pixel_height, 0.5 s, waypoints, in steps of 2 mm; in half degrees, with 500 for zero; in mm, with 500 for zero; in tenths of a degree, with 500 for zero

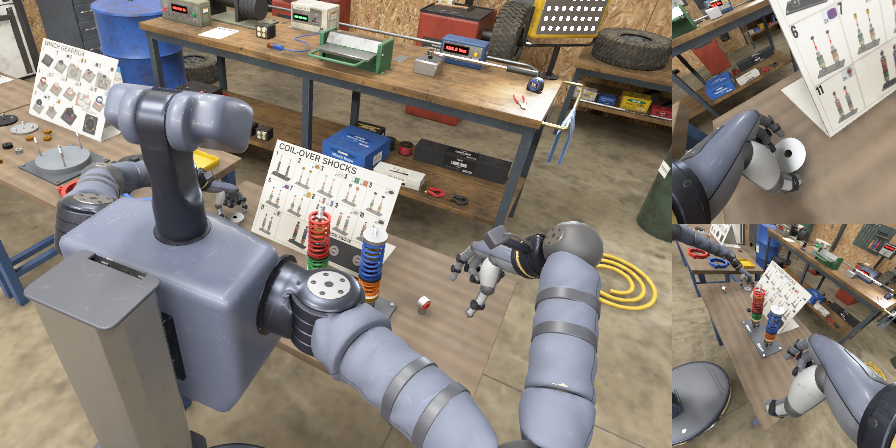R 251 565 582, -33 94 -4, -12 0 99, 48, tips 15 4 124, 15 90 125, 6 44 74, -10 40 66, -22 39 60. L -281 900 1237, 25 94 -23, -68 0 -74, 45, tips 15 -6 124, 15 -87 125, 6 -43 74, -10 -40 66, -21 -39 59. Base. Camera 1687, 3 60 80, 100 -5 0

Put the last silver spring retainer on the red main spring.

R462290561500500500501t500499500i500500500m500499500r500500499l501500499 L234216389500500500476t500490500i500508500m500499499r500500500l500500500 B500500500
